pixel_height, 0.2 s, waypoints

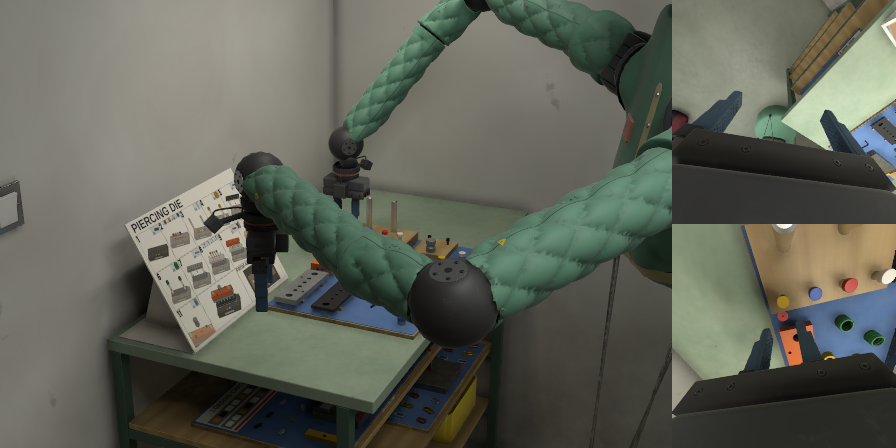R 24 875 2326, 1 100 0, 90 -1 -43, 34. L -129 713 1553, 0 100 0, 0 0 100, 110. Base. Camera 960, 0 35 94, 100 0 0

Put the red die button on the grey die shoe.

R345229061501499501500 L264289247500500500500 B500500500
